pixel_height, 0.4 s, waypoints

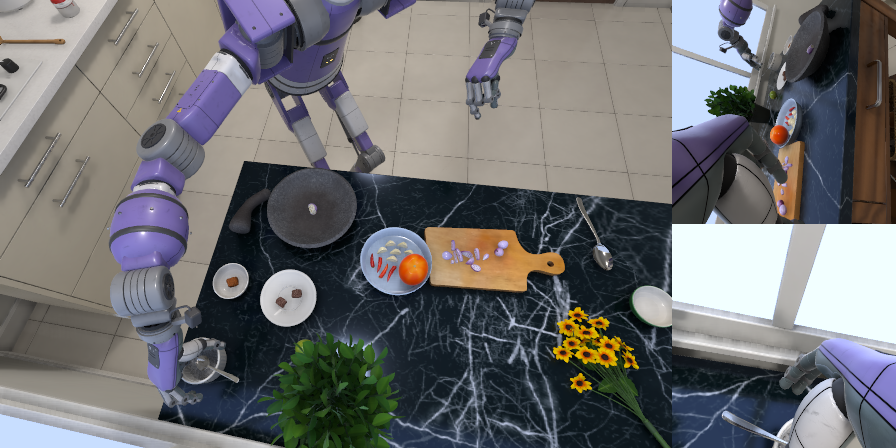R -296 675 15, 32 95 -3, -42 12 -90, 83, tips 15 -1 124, 24 95 125, 7 98 125, -10 40 66. L 298 612 564, 27 83 -48, 79 9 61, 25, tips 15 -19 125, 15 -74 126, 6 -44 74, -10 -40 66. Camera 773, -7 91 42, 100 7 0

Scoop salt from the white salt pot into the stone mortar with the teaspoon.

R205360114499467530464t500521500i500481500m500480500r500500500 Lt500500500i500500500m500500500r500500500
